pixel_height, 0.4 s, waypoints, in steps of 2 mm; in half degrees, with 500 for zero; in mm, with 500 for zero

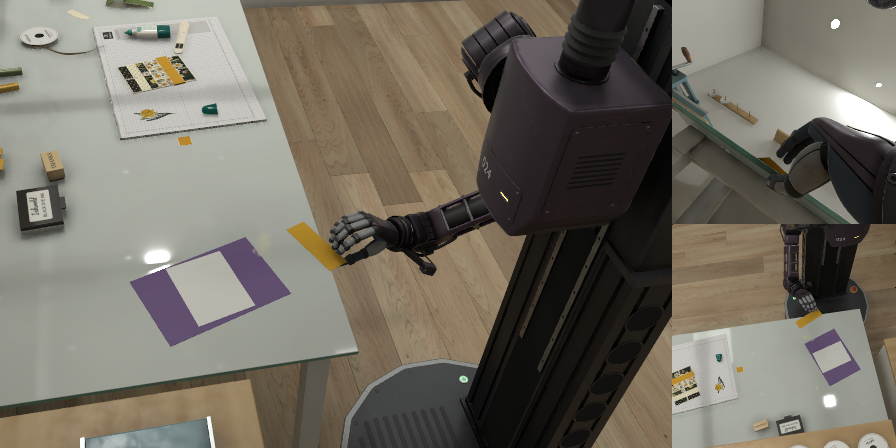R 97 913 904, -80 26 -54, -22 -97 -15, 23, tips 13 22 105, 17 57 105, 3 57 106, -11 58 102, -23 59 92. Camera 1664, 6 68 73, 100 -9 0

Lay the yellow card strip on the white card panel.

R337256376500500500499t500499500i500500500m500500500r499500500l500500500
